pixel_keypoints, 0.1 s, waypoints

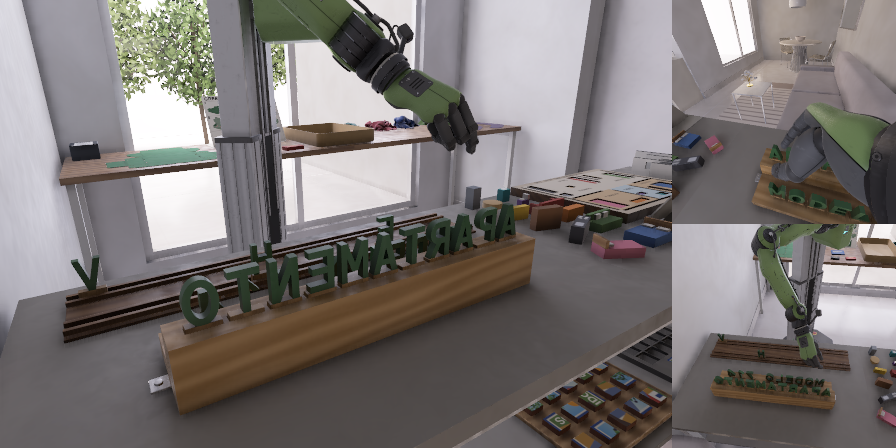R 193 -124 653, 52 69 51, 46 28 -84, 16, tips 15 25 125, 15 68 125, 6 44 74, -10 40 66. Base. Camera 321, -3 -95 -32

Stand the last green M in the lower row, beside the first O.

done
